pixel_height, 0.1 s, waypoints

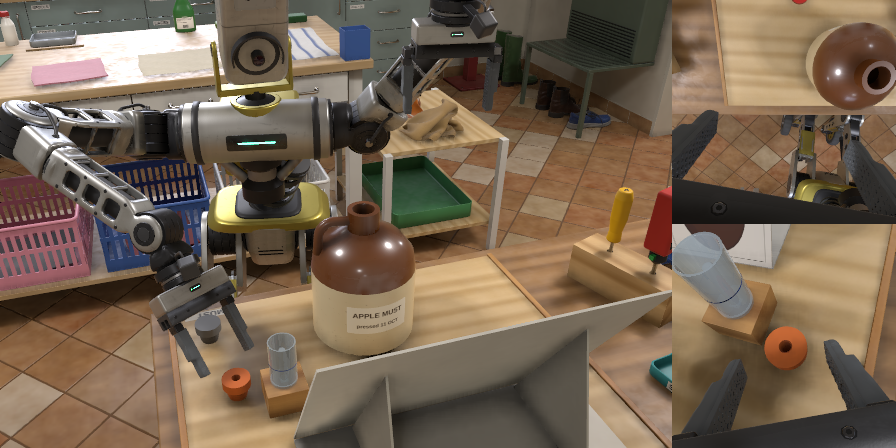R -174 630 695, 47 75 -47, -71 0 -71, 68. L 161 323 899, 0 100 0, -100 0 -7, 110. Base. Camera 700, -1 51 86, 100 2 0

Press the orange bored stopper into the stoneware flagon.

R224357067500501500500 L447102377 B500500500
